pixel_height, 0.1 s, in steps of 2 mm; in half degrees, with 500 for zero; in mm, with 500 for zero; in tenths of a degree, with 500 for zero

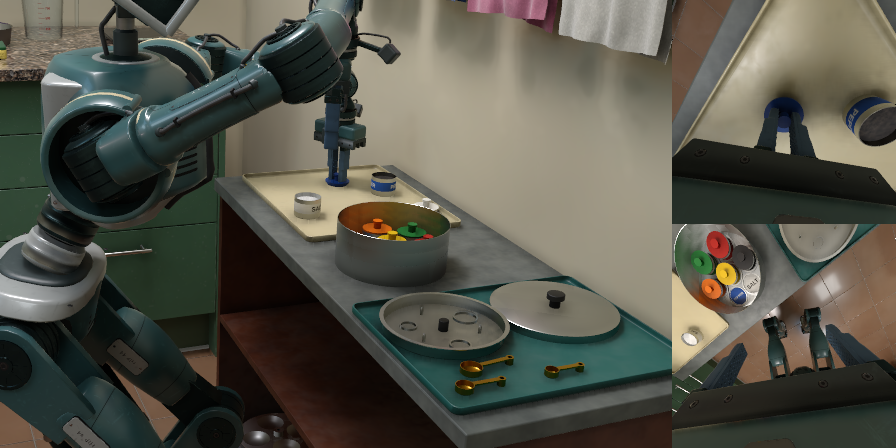R 17 402 1508, 0 100 0, -1 0 -100, 110. L 43 656 2084, 1 100 0, 78 -1 -63, 16. Base. Camera 1441, 2 35 94, 100 -6 0

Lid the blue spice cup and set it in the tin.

R331130519 L340165403500500500484 B500500500
